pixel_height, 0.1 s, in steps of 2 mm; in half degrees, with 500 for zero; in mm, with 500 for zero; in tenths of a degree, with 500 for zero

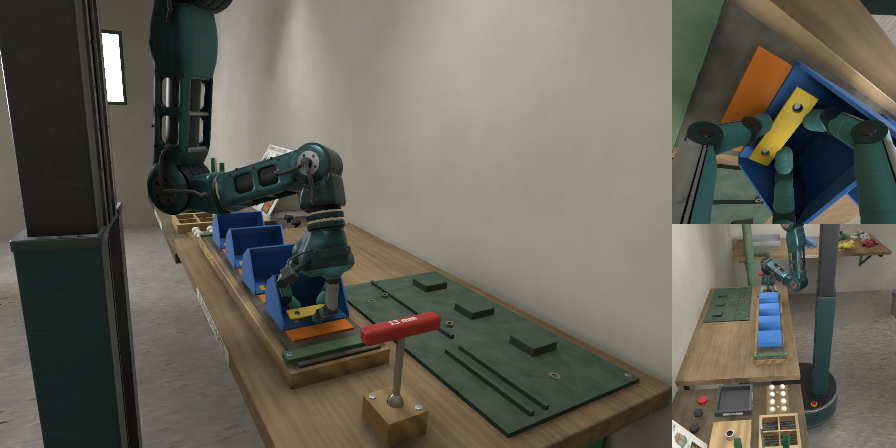R -26 328 677, -14 95 27, -46 -31 83, 34, tips 0 -21 152, 25 14 152, -23 13 152. Base. Camera 1242, 1 26 97, 100 -4 0

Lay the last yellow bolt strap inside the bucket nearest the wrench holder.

R311305457500500500497t500502500i500499500m501498499 B500500500
